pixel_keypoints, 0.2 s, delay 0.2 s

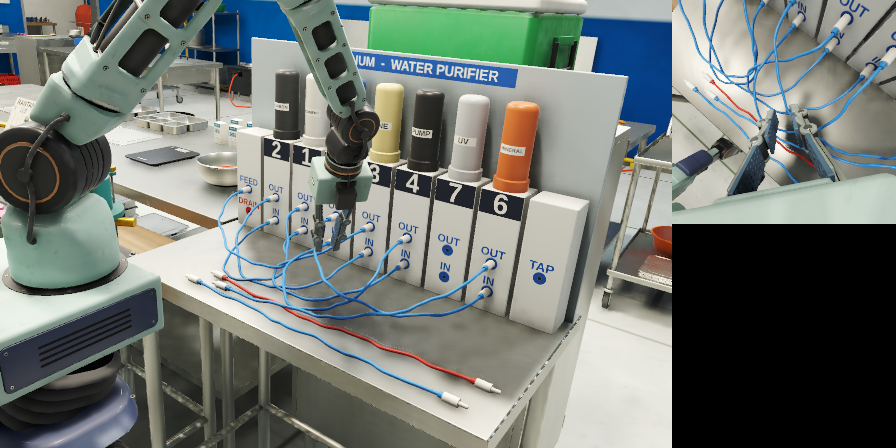R -16 30 1093, -15 70 70, 96 -7 28, 22. Base. Camera 563, 5 -93 -36

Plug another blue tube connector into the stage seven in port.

R455454529432526516451521525 B500500500
